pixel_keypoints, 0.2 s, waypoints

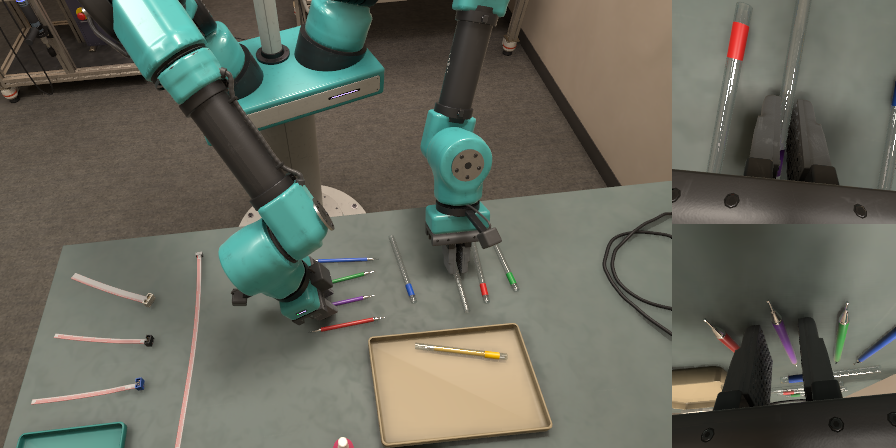R -22 131 779, 45 45 77, -22 -78 59, 24. L 208 67 816, 8 90 42, -99 10 -3, 10. Camera 719, -4 -60 -80

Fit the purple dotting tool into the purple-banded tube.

R447576500487623509484608491 L620460500612557500623555500
